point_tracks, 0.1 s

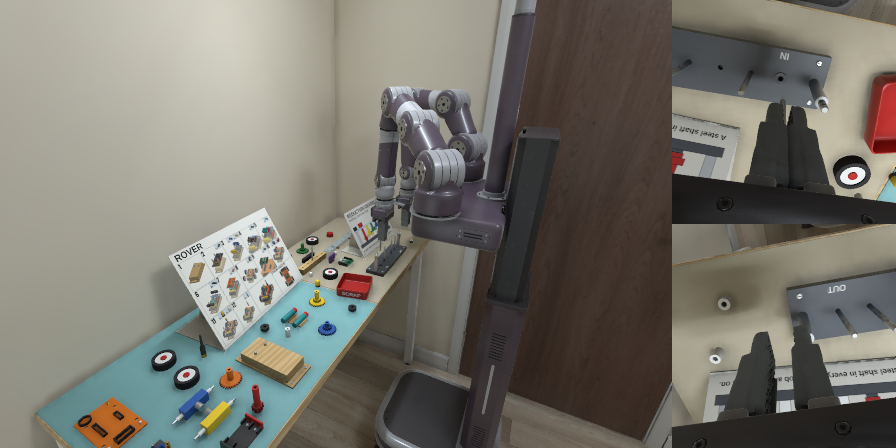R 301 -7 1478, 1 93 38, -49 33 -81, 18. L 177 49 1306, 1 93 37, -50 33 -80, 5. Base. Camera 684, -1 -92 -38
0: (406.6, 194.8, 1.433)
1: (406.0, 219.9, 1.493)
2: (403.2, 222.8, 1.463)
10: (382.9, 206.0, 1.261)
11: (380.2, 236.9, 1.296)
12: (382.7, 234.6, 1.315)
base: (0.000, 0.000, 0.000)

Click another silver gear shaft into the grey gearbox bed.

0: (406.4, 194.8, 1.433)
1: (405.9, 219.9, 1.494)
2: (403.1, 222.8, 1.463)
10: (383.5, 214.4, 1.273)
11: (381.1, 244.5, 1.310)
12: (383.2, 242.5, 1.326)
